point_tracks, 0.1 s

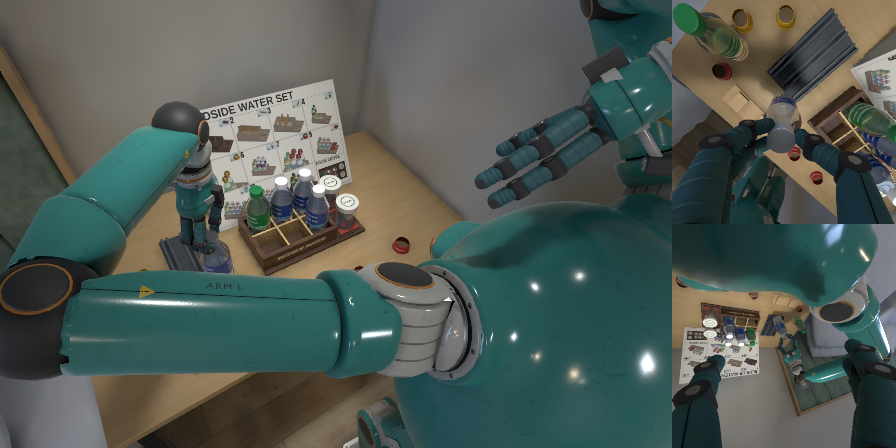R 185 -66 416, -69 41 59, -44 42 -80, 126, tips 0 -75 146, 12 74 147, -12 74 147. L -233 22 693, -8 65 75, 21 -73 65, 20, tips 0 18 145, 12 -18 146, -12 -20 146. Base. Camera 775, 9 -66 -75
0: (627.7, 96.8, 0.344)
1: (507.3, 146.4, 0.474)
2: (496.3, 185.8, 0.357)
3: (0.000, -0.075, 0.146)
4: (0.012, 0.074, 0.147)
5: (-0.012, 0.074, 0.147)
10: (196.0, 187.8, 0.603)
11: (213.3, 227.1, 0.706)
12: (204.1, 243.2, 0.680)
13: (0.000, 0.018, 0.145)
14: (0.012, -0.018, 0.146)
15: (-0.012, -0.020, 0.146)
base: (0.000, 0.000, 0.000)

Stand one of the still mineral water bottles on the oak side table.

0: (628.3, 96.6, 0.344)
1: (507.7, 146.3, 0.474)
2: (496.7, 185.7, 0.357)
10: (170.4, 208.8, 0.587)
11: (190.0, 249.1, 0.685)
12: (183.6, 259.9, 0.669)
13: (0.000, -0.002, 0.136)
14: (0.012, -0.002, 0.140)
15: (-0.012, -0.002, 0.140)
